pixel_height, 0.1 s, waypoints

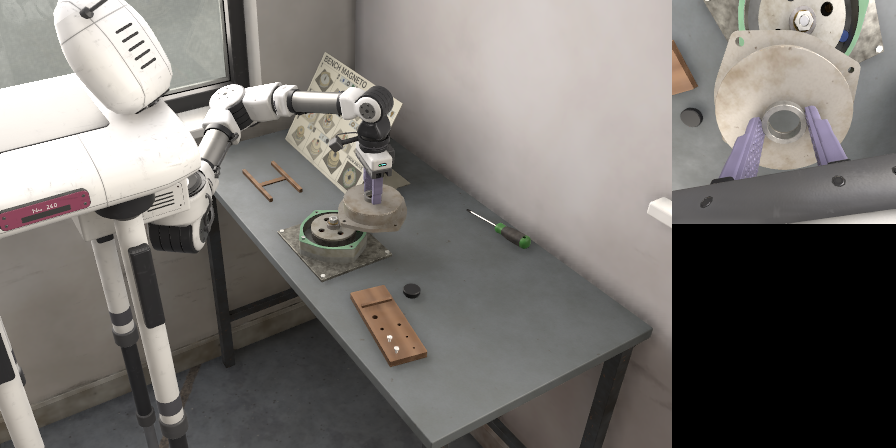R 80 905 1419, 1 100 1, -31 0 95, 42. Base. Camera 1065, 0 57 82, 100 0 0

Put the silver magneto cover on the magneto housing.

R341190159500509500490 B500500500
